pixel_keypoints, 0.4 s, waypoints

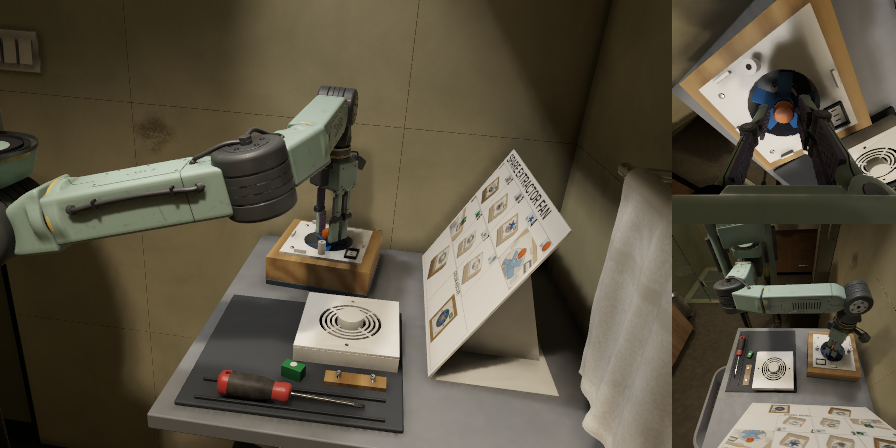R -14 8 1083, -6 92 39, 71 31 -63, 35. Base. Camera 522, 7 -92 -39

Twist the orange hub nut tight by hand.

R496420501479505479506504523 B500500500
